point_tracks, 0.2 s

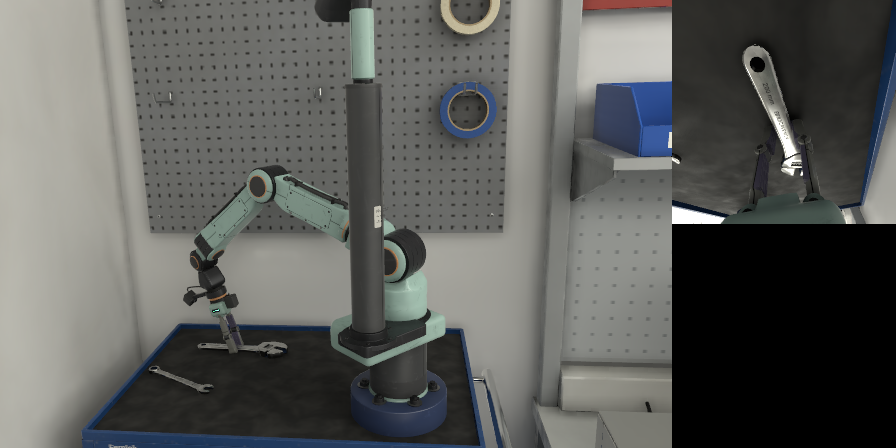R -223 262 1349, 30 94 17, 23 -25 94, 21. Camera 1556, -3 -97 -25
0: (215.5, 291.8, 1.329)
1: (230.1, 345.8, 1.330)
2: (237.3, 337.9, 1.368)

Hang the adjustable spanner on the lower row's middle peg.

0: (215.6, 286.3, 1.323)
1: (231.1, 339.7, 1.328)
2: (236.6, 333.7, 1.358)
